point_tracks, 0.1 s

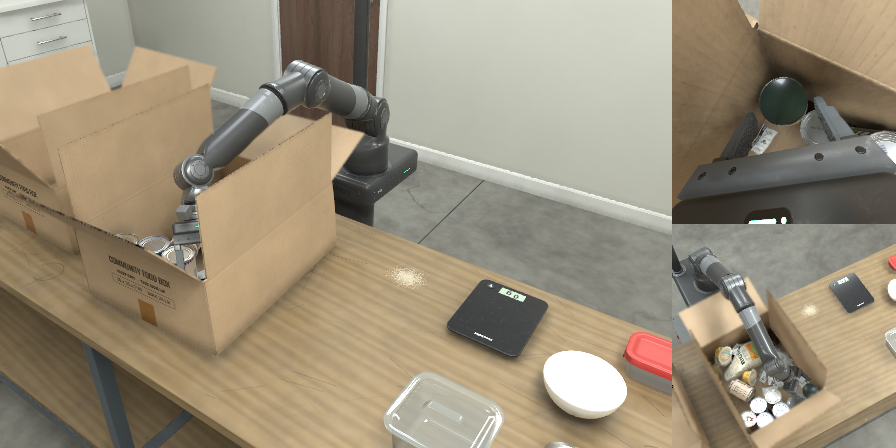R -277 112 1259, 13 99 -8, -98 12 -17, 82. Camera 920, 1 -84 -54
0: (198.3, 219.8, 1.268)
1: (228.9, 272.3, 1.267)
2: (180.4, 278.8, 1.250)

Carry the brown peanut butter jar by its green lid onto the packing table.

0: (198.9, 227.8, 1.266)
1: (229.5, 280.5, 1.266)
2: (180.8, 287.0, 1.248)
